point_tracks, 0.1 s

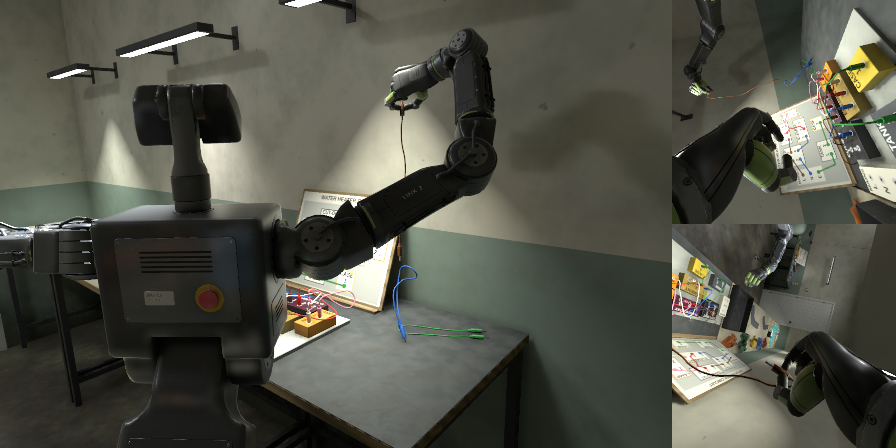R 161 -288 1127, -10 35 93, -99 5 -12, 0, tips 18 35 107, 19 55 108, 7 45 63, -10 43 56, -22 41 51. L -342 76 1263, 44 25 86, -90 7 44, 12, tips 18 -28 107, 17 -66 108, 6 -43 74, -10 -40 66, -22 -39 59. Base. Camera 564, -4 -98 -21
0: (411.7, 76.6, 1.015)
1: (403.4, 107.9, 1.128)
2: (395.4, 108.0, 1.126)
3: (0.018, 0.035, 0.107)
4: (0.019, 0.055, 0.108)
5: (0.007, 0.045, 0.063)
6: (-0.010, 0.043, 0.056)
7: (-0.022, 0.041, 0.051)
10: (181.7, 240.7, 1.159)
11: (208.8, 250.3, 1.270)
12: (217.5, 249.9, 1.256)
13: (0.018, -0.028, 0.107)
14: (0.017, -0.066, 0.108)
15: (0.006, -0.043, 0.074)
16: (-0.010, -0.040, 0.066)
17: (-0.022, -0.039, 0.059)
base: (0.000, 0.000, 0.000)

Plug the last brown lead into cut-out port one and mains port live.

0: (411.2, 69.3, 1.010)
1: (403.6, 100.3, 1.124)
2: (395.7, 100.4, 1.122)
3: (0.019, 0.048, 0.099)
4: (0.022, 0.044, 0.101)
6: (-0.011, 0.042, 0.057)
10: (181.5, 240.7, 1.159)
11: (208.6, 250.4, 1.269)
12: (217.4, 249.9, 1.255)
13: (0.017, -0.027, 0.106)
15: (0.006, -0.044, 0.075)
17: (-0.021, -0.039, 0.059)
